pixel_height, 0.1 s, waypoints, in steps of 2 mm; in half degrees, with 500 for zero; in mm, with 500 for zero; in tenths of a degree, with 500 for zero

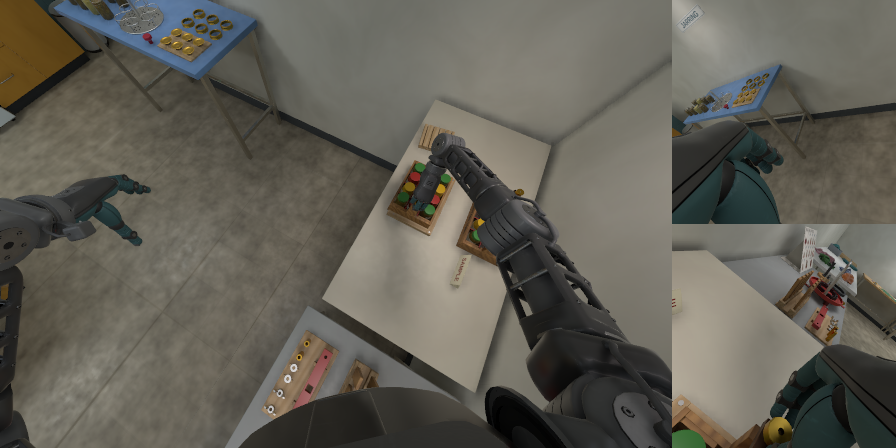R 312 766 360, -2 100 1, -42 0 -91, 22, tips 15 27 125, 24 64 126, 6 64 126, -10 40 66. L -411 432 178, 0 100 0, 18 0 -98, 96, tips 15 12 123, 21 -106 124, 4 -106 125, -13 -107 122. Base. Camera 1722, 0 94 34, 100 0 0

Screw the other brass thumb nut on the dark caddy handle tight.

R418202478500507500484t501510497i500495498m500496498r500500499 L138213645 B500500500
